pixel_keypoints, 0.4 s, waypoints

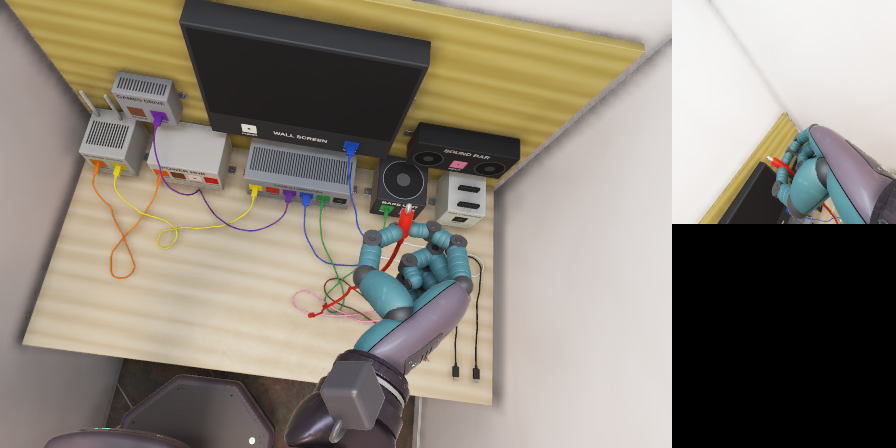R 60 0 405, -17 -78 61, 98 -10 15, 0, tips 19 37 106, 19 56 108, 7 45 63, -10 43 56, -22 42 51. Base. Camera 1158, 11 -31 -94

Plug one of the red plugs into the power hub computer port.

R605683500t502517489i504484489m500500500r500500500l501500500 B500500500
